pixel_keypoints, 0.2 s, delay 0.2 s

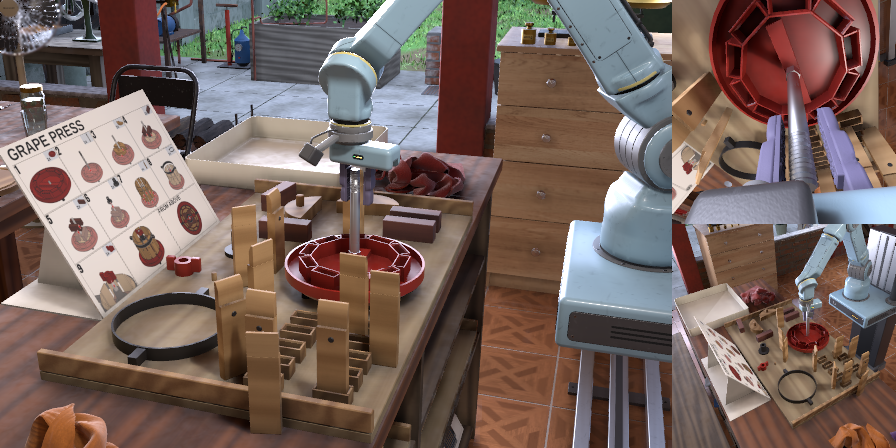R 21 -49 1313, -1 93 37, 88 18 -43, 27. Base. Camera 621, 0 -93 -37

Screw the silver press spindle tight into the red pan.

R514345494498458479526453508 B500500500
